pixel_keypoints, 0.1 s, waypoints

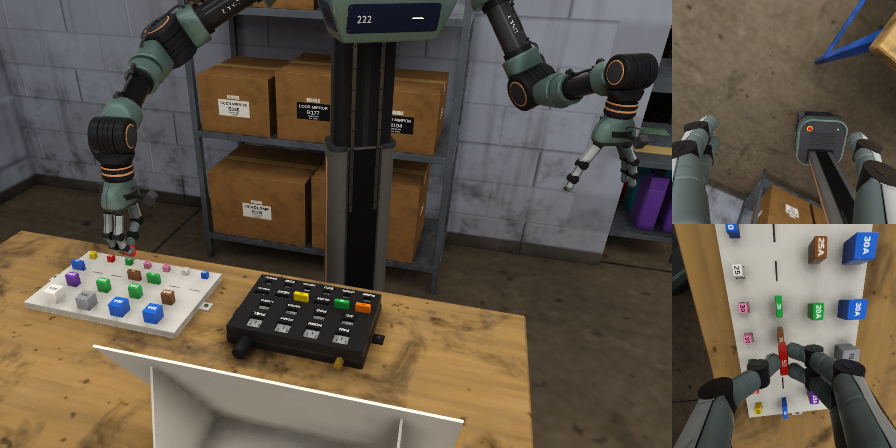R -437 43 1127, -4 91 41, -25 39 -88, 4, tips 0 -11 145, 12 10 146, -12 10 147. L 570 -92 1160, -2 87 49, -97 11 -22, 126, tips 0 75 145, 12 -74 147, -12 -74 147. Base. Camera 678, 1 -87 -48

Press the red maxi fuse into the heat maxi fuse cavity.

R330459478337537476334544481t500512495i500490496m500490496 L776356500732440500790431500 B500500500
